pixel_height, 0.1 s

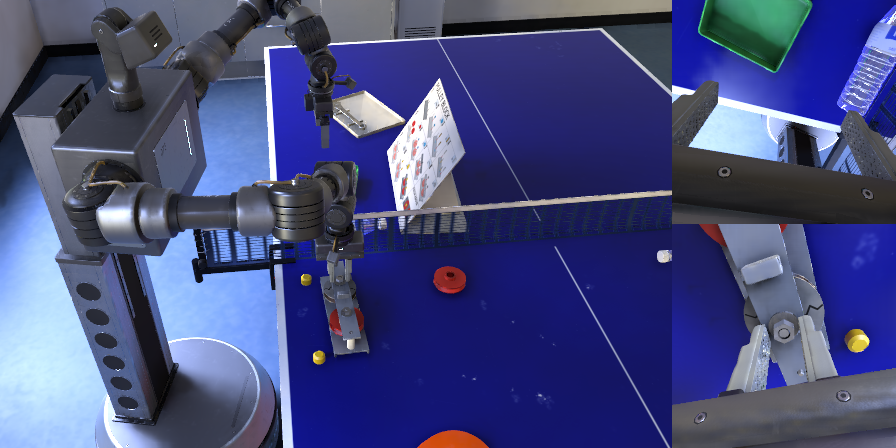R -5 1078 1135, 0 100 0, -100 0 -7, 27. L -50 924 1549, -1 100 0, 15 0 -99, 110. Camera 1160, -1 63 78, 100 1 0

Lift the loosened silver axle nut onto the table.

R339274083500560500500 L321131236
